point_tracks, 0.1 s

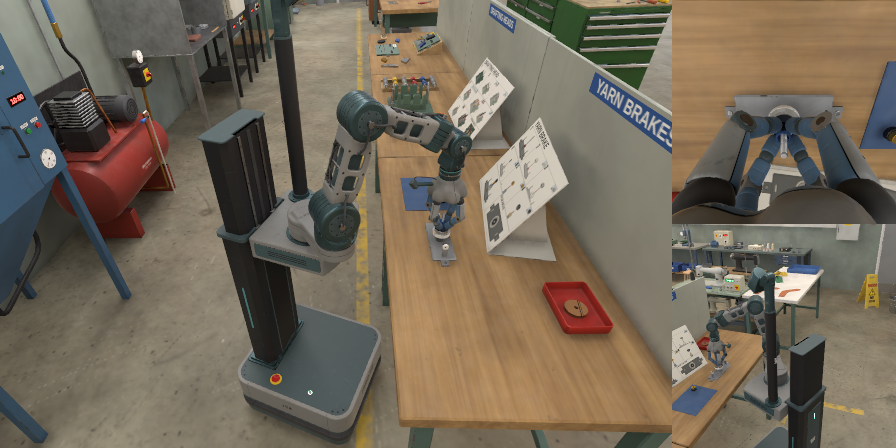R 323 -8 1215, 5 79 61, 74 -44 52, 15, tips 0 -17 158, 16 0 157, 0 17 157, -18 0 157. Base. Camera 827, -4 -79 -61
0: (446.6, 186.8, 1.143)
1: (438.4, 223.0, 1.206)
2: (445.3, 218.0, 1.224)
3: (0.000, -0.017, 0.158)
4: (0.016, 0.000, 0.157)
5: (0.000, 0.017, 0.157)
6: (-0.018, 0.000, 0.157)
base: (0.000, 0.000, 0.000)

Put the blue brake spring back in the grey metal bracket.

0: (446.6, 186.8, 1.142)
1: (439.9, 221.9, 1.210)
2: (443.8, 219.0, 1.220)
3: (0.000, -0.013, 0.156)
4: (0.009, 0.000, 0.154)
5: (0.000, 0.010, 0.154)
6: (-0.012, 0.000, 0.154)
